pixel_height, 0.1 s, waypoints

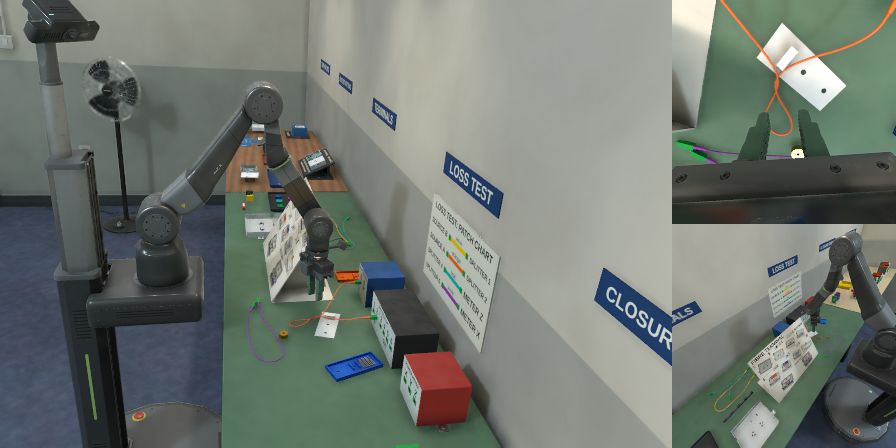R -12 819 1402, 0 100 -1, 60 -1 -80, 30. Base. Camera 923, 2 39 92, 100 -6 0

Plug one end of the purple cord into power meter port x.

R301292098500481500500 B500500500
